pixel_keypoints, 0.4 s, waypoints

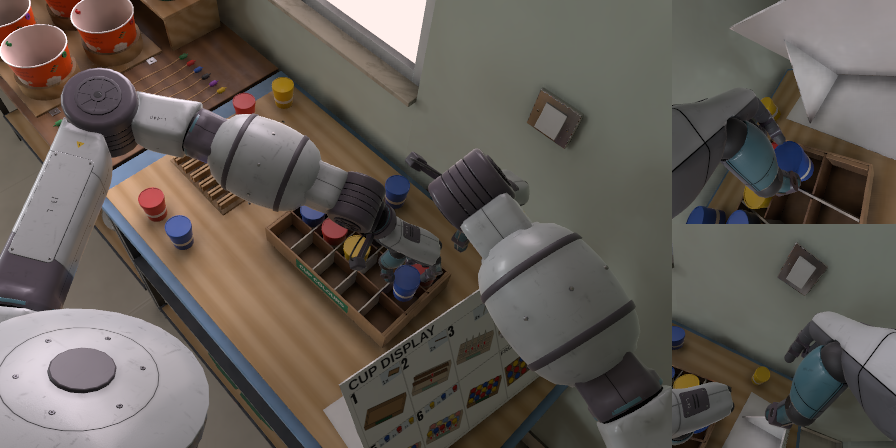R 244 6 979, -2 54 84, 78 -51 35, 48, tips 21 11 153, 22 105 155, 9 54 93. L 146 102 1175, -2 54 84, -100 -1 -2, 32, tips 22 -21 154, 22 -91 155, 9 -55 81. Camera 1169, 2 -54 -84

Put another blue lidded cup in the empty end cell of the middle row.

R663439501629521500659487502t500500500i500500500m500500500 L577548535560591533577590532t499494499i501505500m500500500
